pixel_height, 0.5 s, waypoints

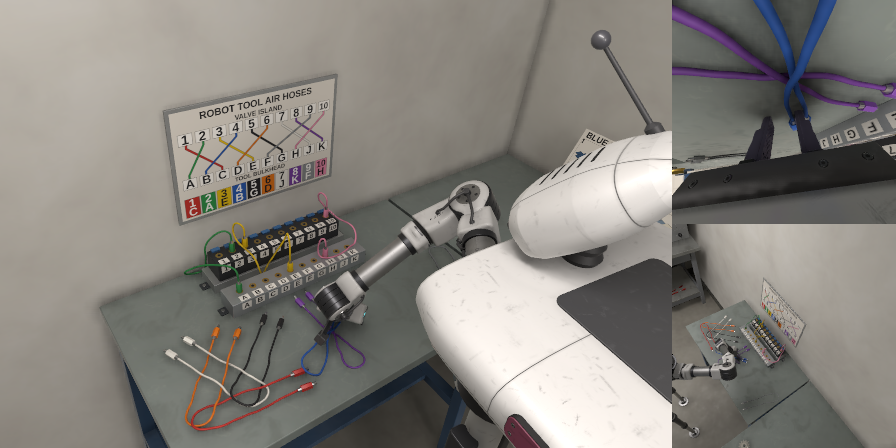R 91 1008 982, 22 77 60, -94 -1 35, 30. Base. Camera 1025, 3 60 80, 100 -6 0

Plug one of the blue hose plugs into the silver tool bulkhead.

R344307017500500500500 B500500500
